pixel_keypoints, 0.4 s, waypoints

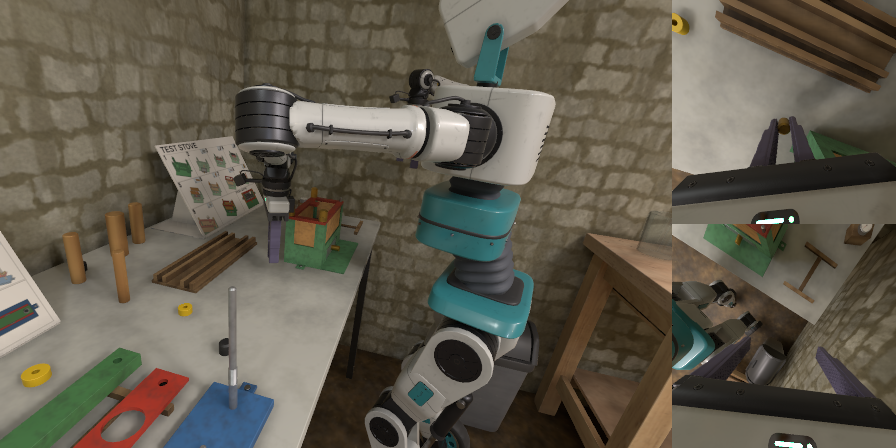R 244 -217 1127, -11 93 34, -16 -36 92, 122. L -163 81 846, -11 93 34, -28 -36 89, 21. Base. Camera 430, 10 -93 -34

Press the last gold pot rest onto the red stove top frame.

R576351500 L447396461444466452445471473 B500500500
